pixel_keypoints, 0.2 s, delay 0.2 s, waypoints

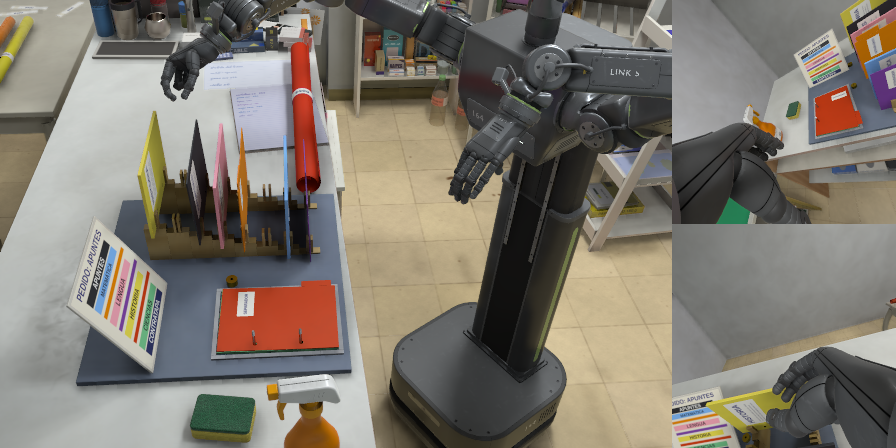R -297 -246 1316, -11 97 -24, -95 -3 32, 15, tips 12 26 105, 20 53 105, 5 53 105, -8 34 56, -18 32 50. L 228 -70 1126, -1 75 66, 80 -38 45, 81, tips 13 10 103, 18 -89 104, 3 -90 105, -11 -90 102, -24 -88 86. Base. Camera 990, 1 -75 -66

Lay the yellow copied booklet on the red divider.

R323219517327308530307306522t500500500i501499500m500500500r500500500l499500499 L651339500 B500500500
